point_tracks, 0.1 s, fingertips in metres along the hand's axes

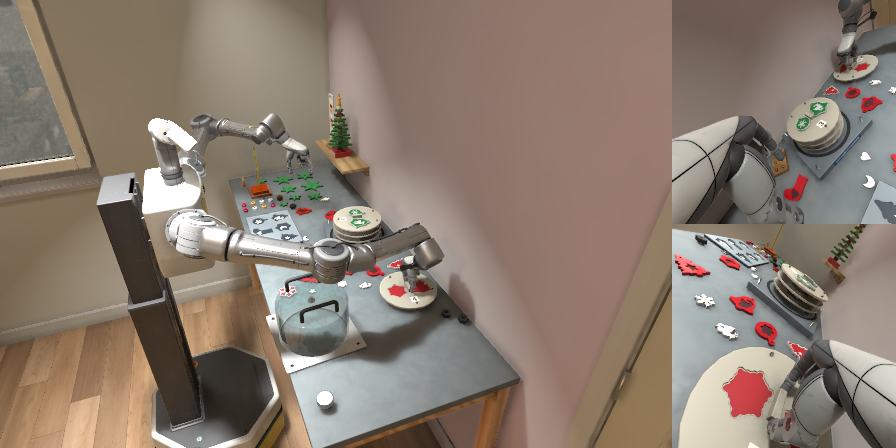R 263 218 1543, 3 86 52, -23 -50 84, 22, tips 14 22 134, 16 74 135, 7 48 68, -11 46 61. L -155 -227 1840, 3 85 52, -99 -2 10, 43, tips 12 -10 134, 16 -91 135, 7 -47 80, -11 -44 71. Base. Camera 1845, -3 -85 -52
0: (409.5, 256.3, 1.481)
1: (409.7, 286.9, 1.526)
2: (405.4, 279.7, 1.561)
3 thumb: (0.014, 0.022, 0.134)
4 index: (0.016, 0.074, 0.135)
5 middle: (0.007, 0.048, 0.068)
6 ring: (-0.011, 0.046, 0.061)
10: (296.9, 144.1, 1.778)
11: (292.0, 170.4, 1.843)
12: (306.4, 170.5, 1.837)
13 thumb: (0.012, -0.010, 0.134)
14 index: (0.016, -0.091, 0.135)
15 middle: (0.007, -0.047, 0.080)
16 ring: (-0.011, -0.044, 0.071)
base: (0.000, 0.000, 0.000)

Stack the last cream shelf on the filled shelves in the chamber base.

0: (409.6, 254.7, 1.478)
1: (409.1, 284.2, 1.528)
2: (406.2, 279.5, 1.551)
3 thumb: (0.015, 0.043, 0.129)
4 index: (0.019, 0.054, 0.129)
13 thumb: (0.011, -0.009, 0.134)
